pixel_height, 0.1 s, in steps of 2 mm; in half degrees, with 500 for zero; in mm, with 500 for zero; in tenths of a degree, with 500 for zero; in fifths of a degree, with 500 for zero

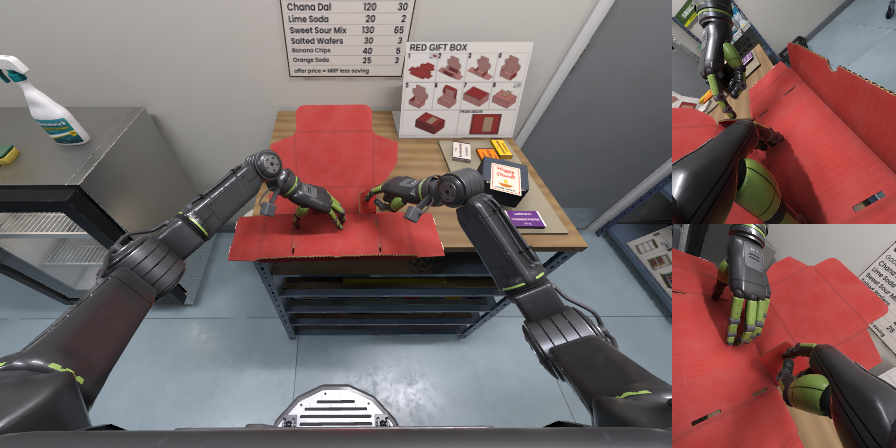R 134 531 461, -11 99 11, -64 -16 76, 0, tips 32 78 95, 29 109 121, 5 40 64, -9 37 59, -22 37 55. L -46 572 449, 4 100 1, -100 4 0, 96, tips 15 13 122, 21 -104 125, 4 -106 126, -13 -107 121, -28 -104 102. Base. Head 0 52. Camera 1437, 0 78 62, 100 0 0

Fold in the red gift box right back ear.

R377211448496513496500t500500500i501502500m500500500r500500500l500500501 L317229424498501503493t497495501i500499500m501506502r500501500l500500500 B500500500
